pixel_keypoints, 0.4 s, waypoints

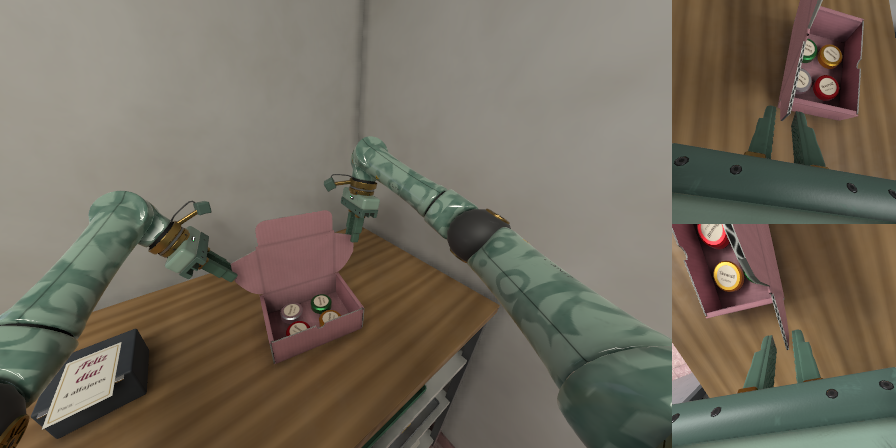R 44 31 611, -16 92 36, -42 -40 82, 20. L -240 109 508, 58 58 57, 41 40 -82, 20. Base. Camera 483, 0 -90 -44

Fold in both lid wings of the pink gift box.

R522458505516525505510516504 L348531514399580513398565512 B500500500
